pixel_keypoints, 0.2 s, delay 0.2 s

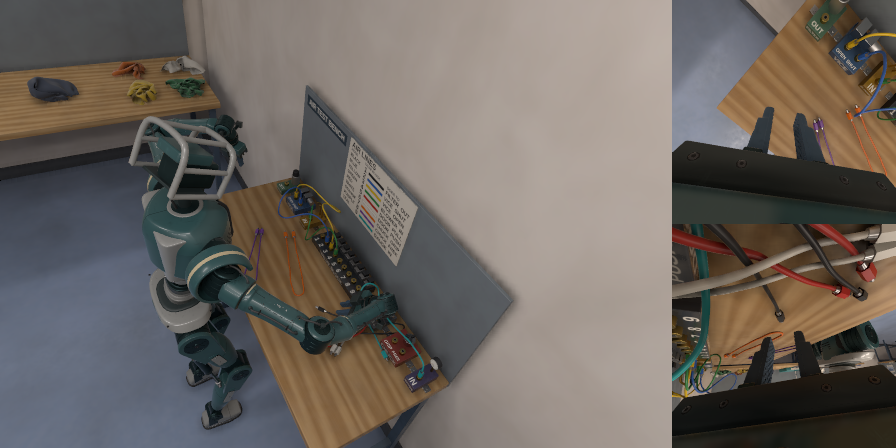R 21 307 1483, -71 21 67, -40 66 -64, 27. L -407 -258 1690, 2 51 86, 85 44 -28, 27. Base. Camera 1344, 13 -70 -70

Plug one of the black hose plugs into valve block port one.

R530620510507617508501631507 L394376500
